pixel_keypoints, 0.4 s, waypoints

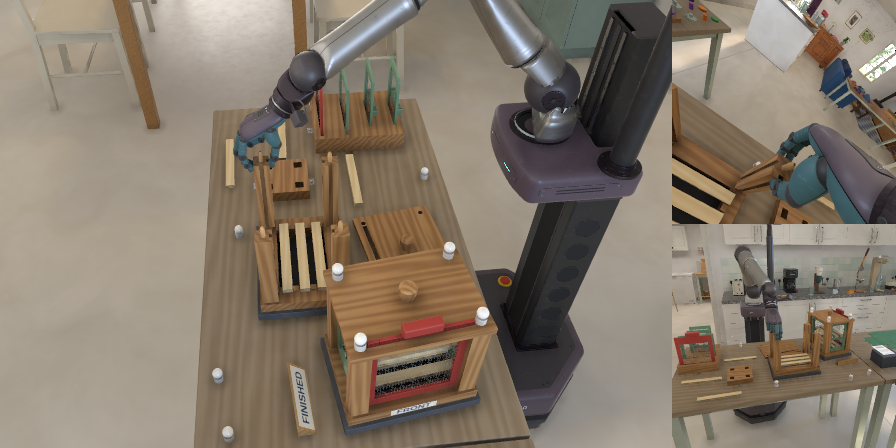R -163 -132 1312, 0 70 71, -99 8 -8, 27, tips 15 25 124, 23 67 125, 7 67 125, -10 43 56, -22 42 51. Base. Camera 1915, 0 -70 -72

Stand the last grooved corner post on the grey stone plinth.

R420347508432413507417416508t502521494i499489497m500490496r500499500l500500500 B500500500
